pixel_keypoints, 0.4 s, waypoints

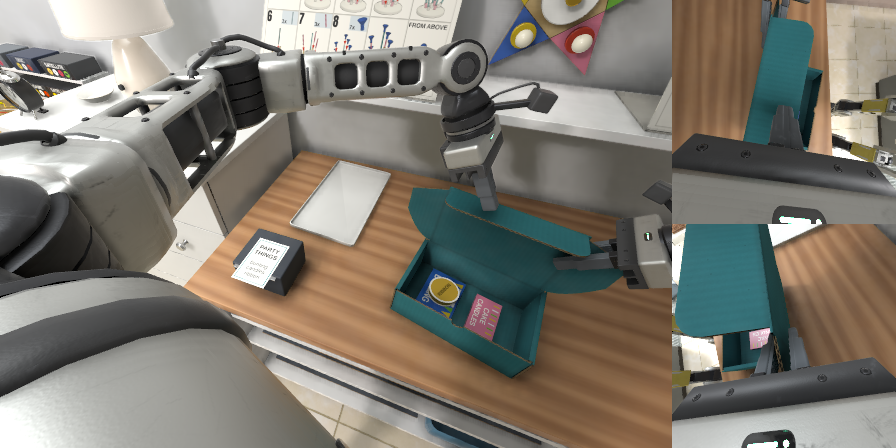R 396 60 489, -59 22 78, 56 -59 59, 15. L 247 -36 452, 44 80 41, -56 60 -57, 0. Base. Head 40 46. Camera 568, 0 -69 -72

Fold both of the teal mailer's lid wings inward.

R843536476734568470736538490 L583318576604426557610412571 B500500500
